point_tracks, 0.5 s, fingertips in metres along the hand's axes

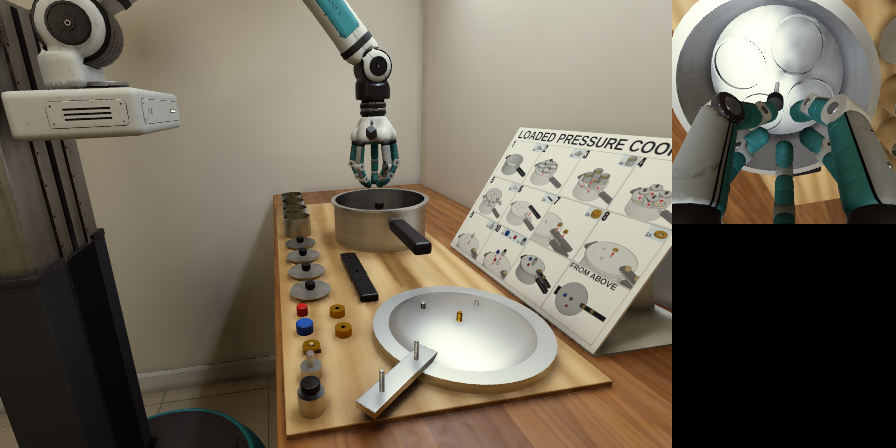R 92 -106 918, 5 95 29, -47 -24 85, 30, tips 0 -23 146, 22 -7 146, 14 19 146, -13 19 147, -22 -7 146. Base. Camera 328, -4 -95 -30
0: (372.4, 127.9, 0.883)
1: (379.2, 180.6, 0.897)
2: (367.6, 177.6, 0.940)
3 thumb: (0.000, -0.023, 0.146)
4 index: (0.022, -0.007, 0.146)
5 middle: (0.014, 0.019, 0.146)
6 ring: (-0.013, 0.019, 0.147)
7 little: (-0.022, -0.007, 0.146)
base: (0.000, 0.000, 0.000)

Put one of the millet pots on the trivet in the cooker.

0: (314.6, 138.2, 0.909)
1: (324.9, 188.7, 0.928)
2: (310.8, 186.6, 0.961)
5 middle: (0.013, 0.019, 0.146)
6 ring: (-0.013, 0.018, 0.146)
7 little: (-0.022, -0.007, 0.147)
